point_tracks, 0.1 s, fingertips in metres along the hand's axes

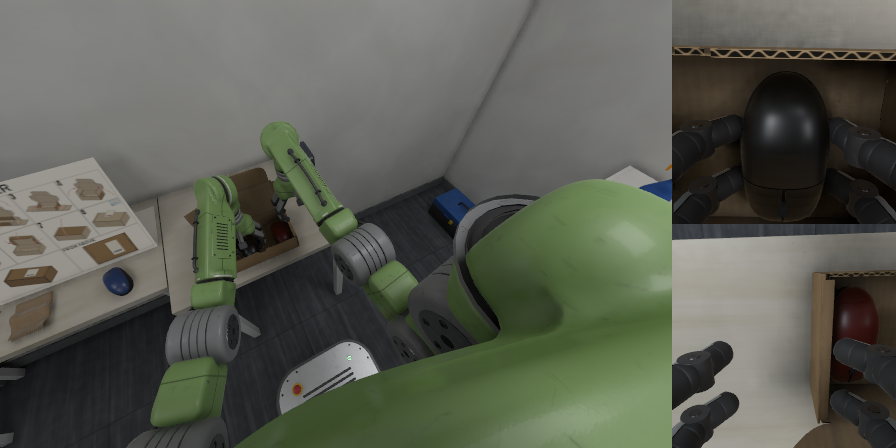R -122 -45 729, 0 56 83, -89 38 -25, 61, tips 18 -38 146, 18 39 146, -18 38 146, -18 -38 146. L -283 69 758, 0 56 83, -89 37 -25, 48, tips 18 32 146, 18 -31 146, -18 -32 146, -18 32 146. Base. Camera 1473, 0 -56 -83
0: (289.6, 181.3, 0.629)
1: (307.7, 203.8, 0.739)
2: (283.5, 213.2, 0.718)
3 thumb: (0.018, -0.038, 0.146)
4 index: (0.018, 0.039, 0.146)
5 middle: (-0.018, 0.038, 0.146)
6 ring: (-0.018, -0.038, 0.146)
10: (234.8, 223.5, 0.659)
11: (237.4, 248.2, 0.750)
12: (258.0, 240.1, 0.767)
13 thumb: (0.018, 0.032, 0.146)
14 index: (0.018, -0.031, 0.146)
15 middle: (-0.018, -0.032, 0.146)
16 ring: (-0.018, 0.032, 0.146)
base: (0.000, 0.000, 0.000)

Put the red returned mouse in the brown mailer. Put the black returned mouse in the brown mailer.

0: (289.5, 181.3, 0.629)
1: (307.4, 203.9, 0.739)
2: (283.8, 213.1, 0.719)
3 thumb: (0.018, -0.036, 0.146)
4 index: (0.018, 0.036, 0.146)
5 middle: (-0.018, 0.036, 0.146)
6 ring: (-0.018, -0.036, 0.146)
10: (234.6, 223.4, 0.659)
11: (239.6, 247.2, 0.752)
12: (255.5, 240.8, 0.765)
13 thumb: (0.018, 0.022, 0.144)
14 index: (0.018, -0.014, 0.142)
15 middle: (-0.018, -0.015, 0.142)
16 ring: (-0.018, 0.014, 0.142)
